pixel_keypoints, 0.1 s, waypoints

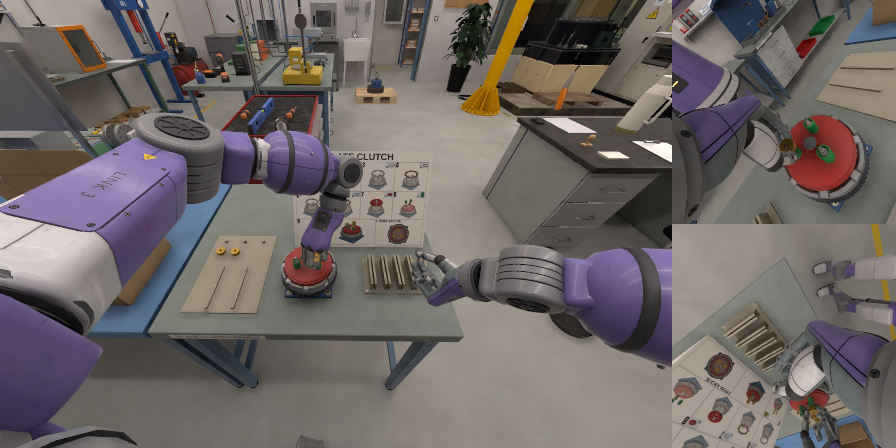R 186 91 500, -38 -38 84, -3 92 40, 14, tips 14 23 124, 24 50 125, 7 52 125, -10 43 56. L -46 84 564, 1 72 70, 47 -62 63, 17, tips 19 -30 124, 24 -64 125, 7 -62 124, -10 -43 56. Base. Head 14 45. Camera 1437, 0 -71 -70

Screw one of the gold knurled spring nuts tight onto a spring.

R628612499583548496580570502t500500500i500500501m500500500r500499501 L477497499482543490478552508t494470487i498513495m499512494r500500500 B500500500 E500497
